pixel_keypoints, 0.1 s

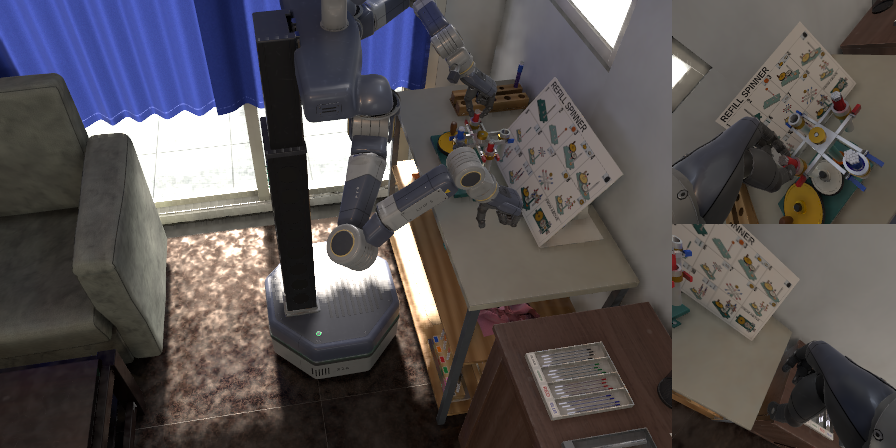R 379 -6 1364, 1 66 75, 99 -14 10, 33, tips 15 14 124, 15 79 125, 7 44 74, -10 40 66, -22 40 60. L 404 -316 1645, 1 66 75, -98 -13 14, 4, tips 15 -33 124, 16 -59 125, 7 -45 63, -10 -43 56, -22 -41 51. Base. Camera 2069, -2 -66 -75

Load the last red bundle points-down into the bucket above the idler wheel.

R668441500t500500500i500499500m500500500r500500499l500500500 L647280500633333500646334500t500502500i499499500m500501500r500501500l500500500 B500500500
